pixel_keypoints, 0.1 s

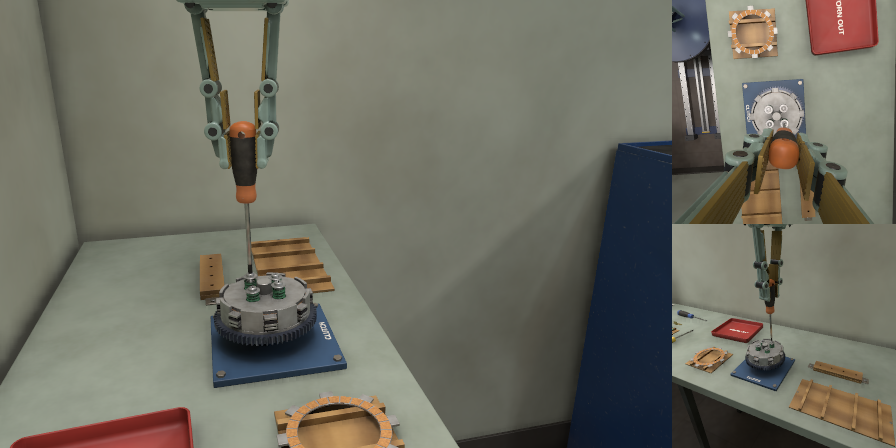R -114 -95 660, 0 95 32, -100 1 -3, 31. Base. Camera 395, 0 -95 -32

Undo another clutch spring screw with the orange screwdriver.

R403226480425382477392380485 B500500500
